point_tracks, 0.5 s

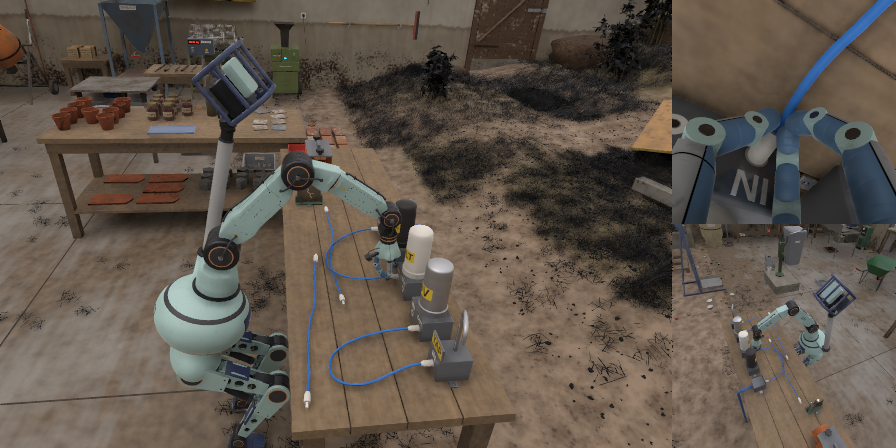R 185 186 1645, 2 86 51, -11 -50 86, 1, tips 0 -12 146, 7 6 145, -2 5 146. Base. Camera 1015, 4 -87 -50
0: (386.7, 246.4, 1.584)
1: (386.0, 275.5, 1.636)
2: (384.8, 272.0, 1.654)
3: (0.000, -0.012, 0.146)
4: (0.007, 0.006, 0.145)
5: (-0.002, 0.005, 0.146)
base: (0.000, 0.000, 0.000)

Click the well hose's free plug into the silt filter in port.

0: (385.1, 246.3, 1.583)
1: (386.1, 279.2, 1.616)
2: (382.4, 268.4, 1.672)
3: (0.000, 0.018, 0.124)
4: (-0.025, -0.014, 0.112)
5: (0.030, -0.017, 0.109)
